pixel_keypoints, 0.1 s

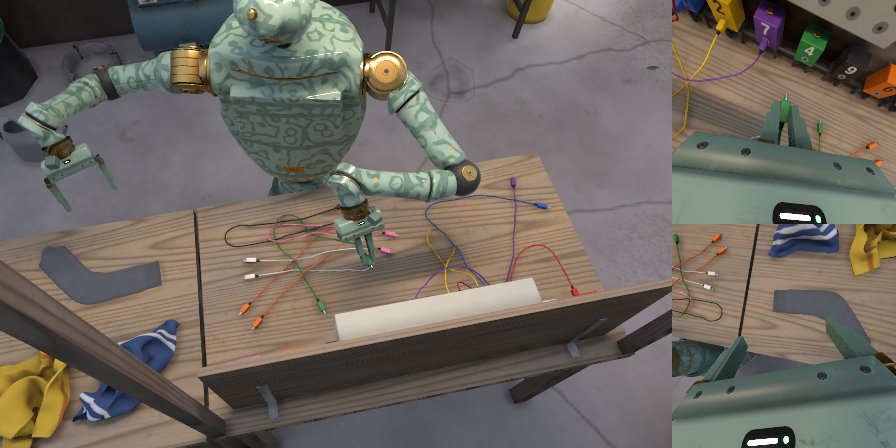R -623 -72 1262, 28 80 53, -85 47 -25, 110. L 80 85 1247, 26 88 39, -92 34 -18, 13. Base. Camera 1320, -1 -49 -87

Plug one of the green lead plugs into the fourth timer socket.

R229395500 L545484478551551480558547477 B500500500
